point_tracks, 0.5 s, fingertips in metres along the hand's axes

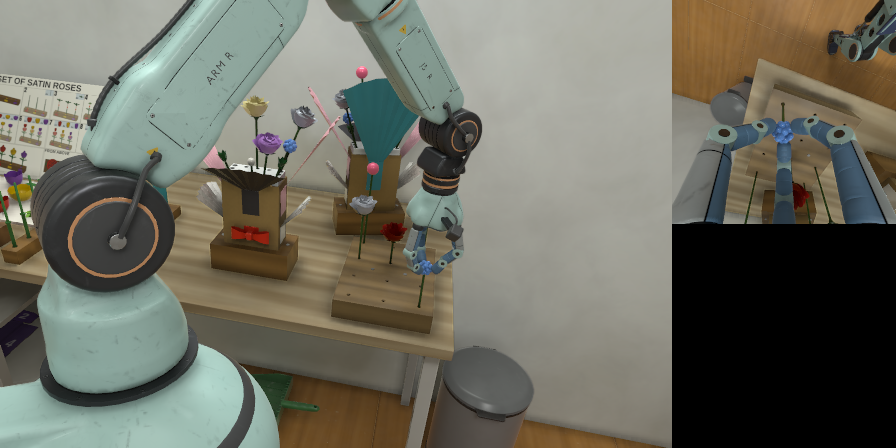R 161 72 887, -6 88 48, -93 -23 29, 22, tips 0 -19 146, 15 8 146, -17 10 146. Base. Camera 570, 7 -88 -47
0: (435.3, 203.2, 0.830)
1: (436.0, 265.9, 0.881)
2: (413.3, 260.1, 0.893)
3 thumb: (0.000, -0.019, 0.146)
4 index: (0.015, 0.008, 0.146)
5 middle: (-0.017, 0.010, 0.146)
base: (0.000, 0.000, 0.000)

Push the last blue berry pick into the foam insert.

0: (423.2, 154.1, 0.814)
1: (421.4, 220.1, 0.866)
2: (406.6, 217.0, 0.874)
3 thumb: (0.000, -0.010, 0.142)
4 index: (0.003, 0.002, 0.139)
5 middle: (-0.006, 0.003, 0.140)
